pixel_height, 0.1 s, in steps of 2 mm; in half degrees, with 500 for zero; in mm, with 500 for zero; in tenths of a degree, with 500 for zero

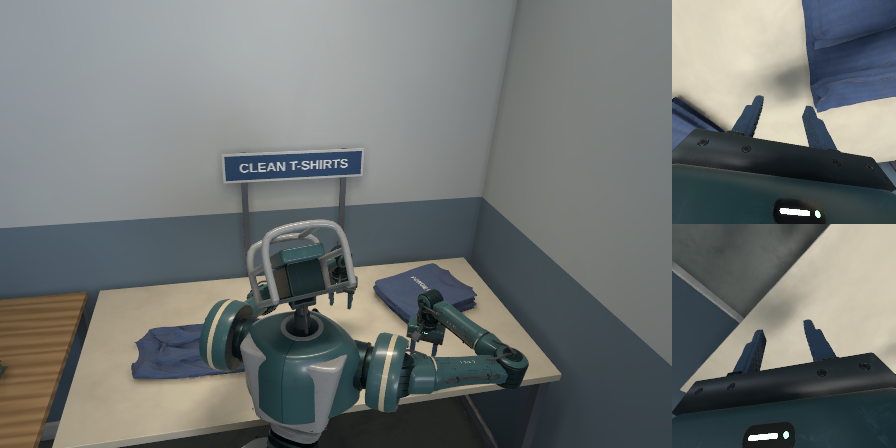R 312 1114 1265, 0 100 1, -95 0 31, 53. L 55 1114 1524, 3 100 8, -95 1 30, 56. Base. Camera 2045, 2 46 89, 100 -3 0

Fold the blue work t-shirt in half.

R412353462500495500500 L338303462499495500500
